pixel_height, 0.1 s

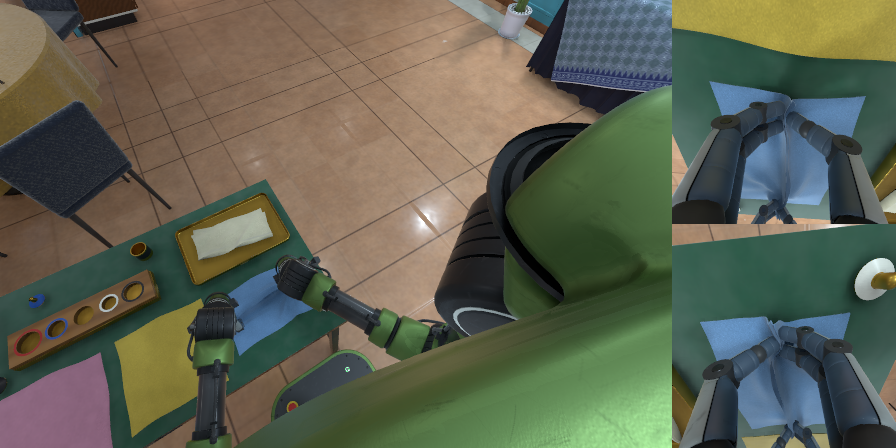R -120 876 288, 1 100 -1, 52 -1 -85, 0, tips 0 -12 143, 12 2 143, -12 1 144. L -286 876 187, 1 100 -2, -52 2 85, 0, tips 0 11 143, 12 -7 145, -12 -6 145. Base. Head -32 60. Camera 902, 0 87 50, 100 0 0

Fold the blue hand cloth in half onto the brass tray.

R292281057502500500500t500518491i500489494m500486493 L230317056502500501500t500481489i500516493m500516492 B500500500 E501500
